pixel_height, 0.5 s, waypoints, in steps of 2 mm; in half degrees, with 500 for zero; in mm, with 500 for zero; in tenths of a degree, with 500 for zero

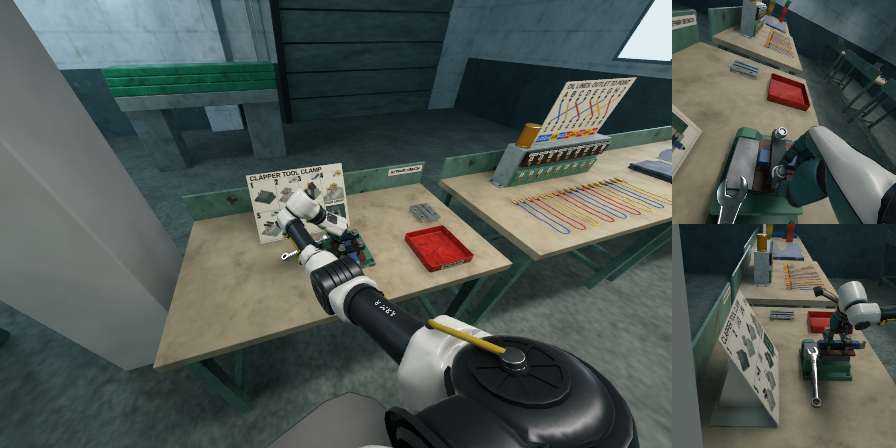R 1 579 617, 1 97 24, 100 0 -4, 5, tips 15 33 124, 15 62 126, 7 43 73, -10 40 65, -21 39 59. Base. Camera 1568, 0 65 76, 100 0 0

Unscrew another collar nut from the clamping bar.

R336234495500454499495t501515495i503481493m500500494r500500496l501501495 B500500500
